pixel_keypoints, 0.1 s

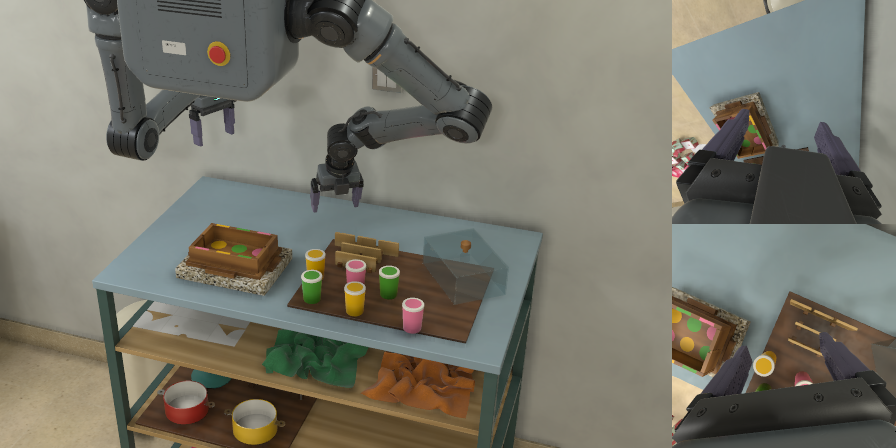R -2 -53 2300, -8 65 75, 97 -13 21, 94. L -321 -235 2443, 1 87 50, 72 -35 60, 94. Base. Camera 1288, 0 -87 -50

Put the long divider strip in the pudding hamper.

R502417500 L374302500395356500361375500 B502493514
